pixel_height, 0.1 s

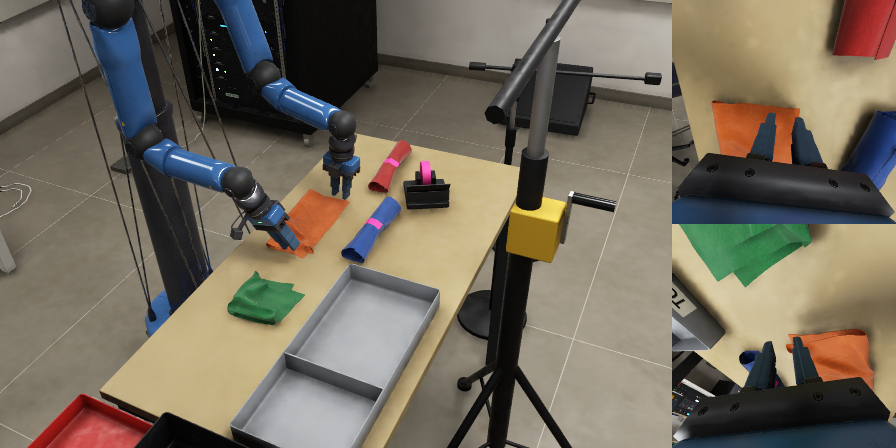R -184 1102 1383, 47 88 2, -71 36 60, 26. L -52 1124 1635, -7 100 4, 85 8 -51, 25. Base. Camera 1165, -4 60 80, 100 6 0

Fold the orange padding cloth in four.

R291241063511512507500 L339193034498498496500 B500500500
